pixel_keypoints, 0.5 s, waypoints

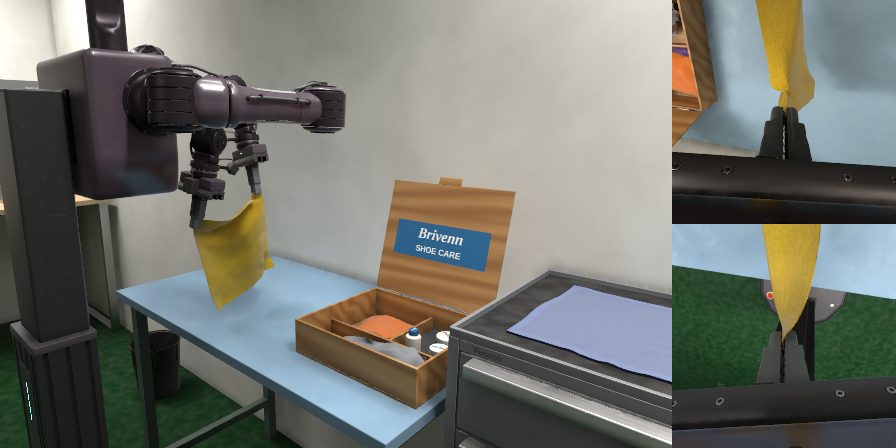R -345 -1 1175, -21 96 18, 83 27 -49, 2. L -224 -95 1341, 17 98 5, -67 8 74, 2. Base. Camera 523, 0 -98 -21

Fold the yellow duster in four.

R349420484340492481343495482 L407407485414471480417471485 B500500500
